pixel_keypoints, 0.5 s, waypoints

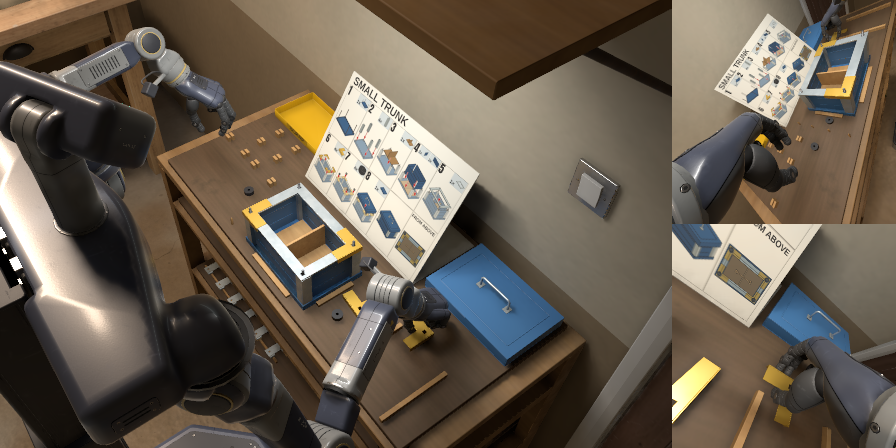R 175 209 1390, -4 67 74, 82 -40 40, 24, tips 15 27 125, 24 66 126, 6 66 125, -10 40 66, -21 39 60. L -284 -220 1512, 0 65 76, -100 -5 5, 33, tips 15 -22 124, 24 -70 125, 6 -71 125, -10 -40 66, -21 -39 60. Base. Camera 1222, 0 -65 -76

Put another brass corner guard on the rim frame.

R589596500576651503587642497t500513497i499494498m500495498r500500494l501501495 L368292500363355500389356500t500500500i500500500m500500500r500500500l500500500 B500500500
